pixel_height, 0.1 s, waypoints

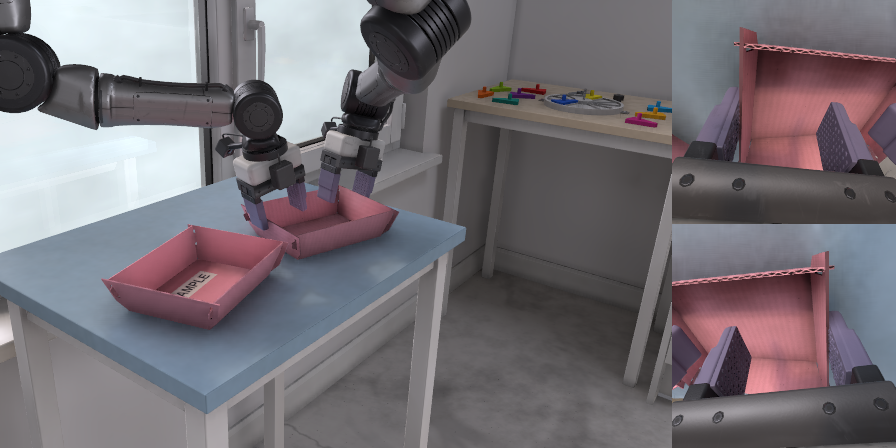R 27 383 1083, -18 97 -14, 77 23 60, 66. L -80 384 1000, 18 97 14, 77 -23 60, 65. Camera 436, 1 38 93, 100 -3 0

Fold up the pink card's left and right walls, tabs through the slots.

R346185067499500501528 L273202066501500499529
